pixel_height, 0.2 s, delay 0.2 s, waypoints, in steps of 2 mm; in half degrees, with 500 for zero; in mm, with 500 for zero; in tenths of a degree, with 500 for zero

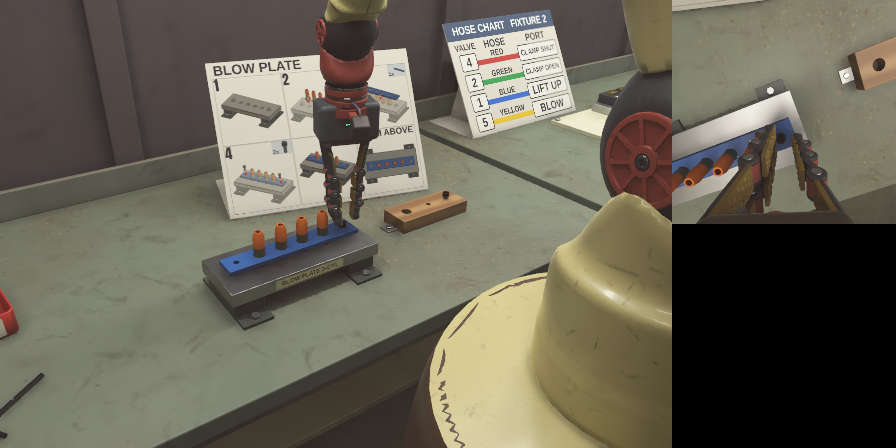R 15 431 827, 0 100 0, 96 0 26, 19. Base. Camera 1392, 0 49 87, 100 0 0

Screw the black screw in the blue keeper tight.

R344206481500390499500 B501499500
